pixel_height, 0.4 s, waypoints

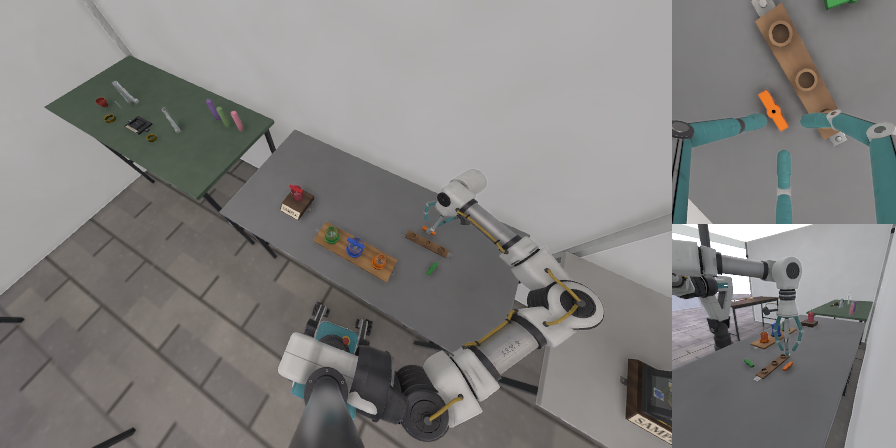R 399 864 396, 0 100 0, -100 0 3, 41, tips 0 -27 199, 23 13 200, -23 13 199. Base. Camera 943, 0 91 42, 100 1 0

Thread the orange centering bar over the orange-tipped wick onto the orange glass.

R431226047501501499501i500500500m500500500 B500500500
